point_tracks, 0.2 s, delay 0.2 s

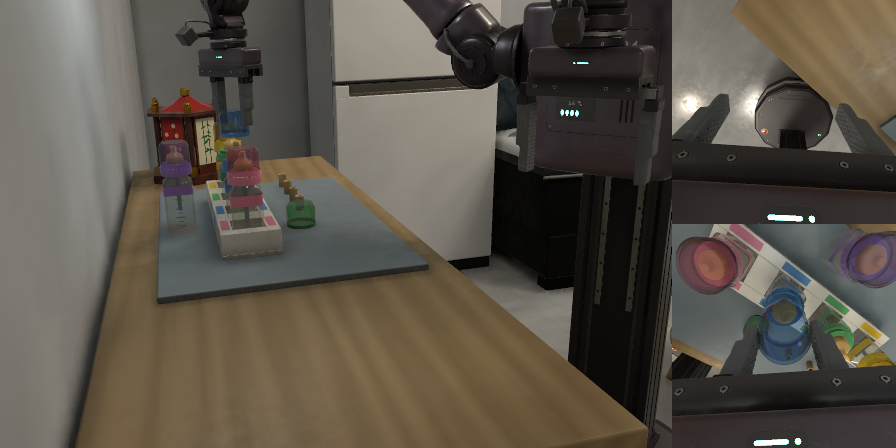R -181 -189 1154, 3 95 30, -81 -15 57, 51. L 258 -62 682, 4 95 30, -77 -16 61, 110. Base. Camera 384, -3 -95 -30
0: (227.6, 47.2, 1.119)
1: (247.7, 118.1, 1.134)
2: (219.0, 115.8, 1.175)
10: (589.8, 46.5, 0.646)
11: (521.8, 158.2, 0.722)
12: (646.3, 171.6, 0.642)
base: (0.000, 0.000, 0.000)

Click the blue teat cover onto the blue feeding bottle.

0: (229.2, 63.7, 1.127)
1: (247.1, 133.7, 1.145)
2: (222.5, 131.2, 1.180)
10: (590.1, 46.5, 0.646)
11: (522.0, 158.1, 0.722)
12: (646.5, 171.7, 0.642)
